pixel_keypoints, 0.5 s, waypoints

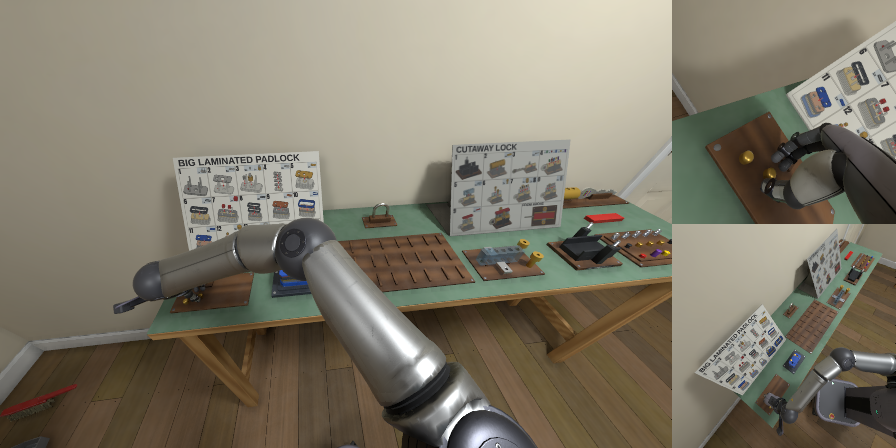R -357 179 591, 0 77 64, -28 -61 74, 18, tips 13 24 105, 20 55 105, 5 55 105, -8 34 55. Base. Head -32 40. Camera 542, 0 -77 -64

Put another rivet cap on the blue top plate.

R343559509362611514364596502t500506500i500496500m500495500r499500500 B500500500 E501500
